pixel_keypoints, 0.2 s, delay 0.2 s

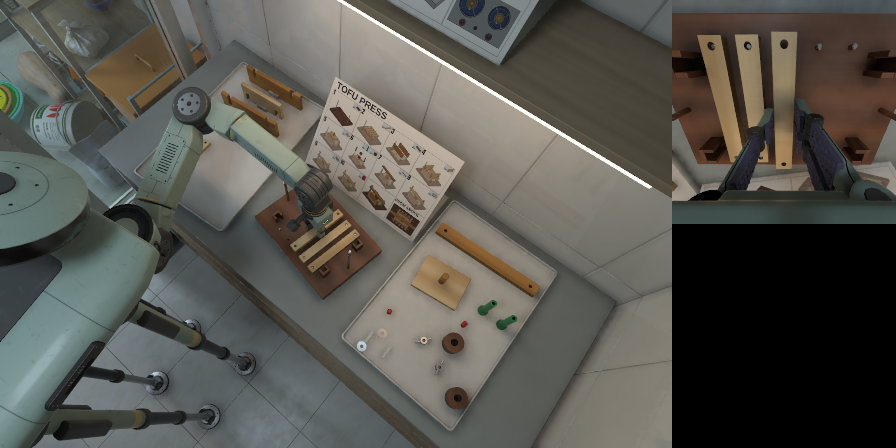R -54 13 1243, -1 40 92, -64 -71 30, 23. Base. Camera 1212, 1 -39 -92

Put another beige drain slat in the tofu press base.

R479480507484513507477500505
